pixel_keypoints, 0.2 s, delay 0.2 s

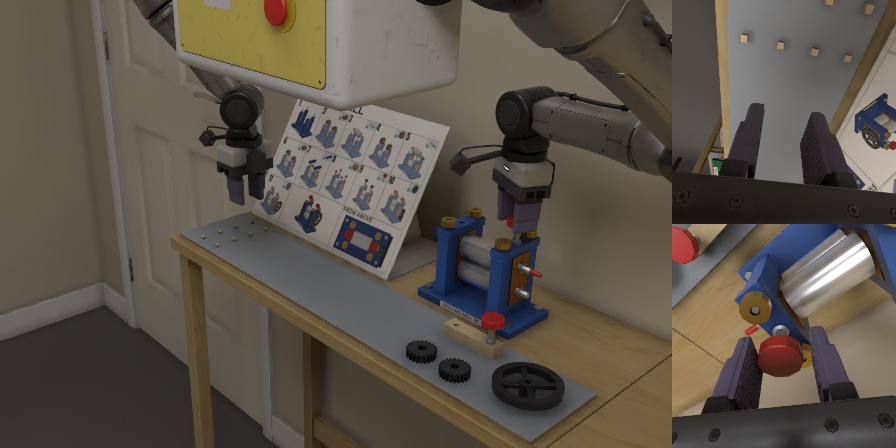R 288 -9 1236, 0 91 41, -26 -39 88, 42. L -173 -57 1503, 0 92 40, 75 -26 61, 34. Base. Camera 668, 1 -92 -40

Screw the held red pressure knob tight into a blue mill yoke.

R686382500688498506671482494 L408365500
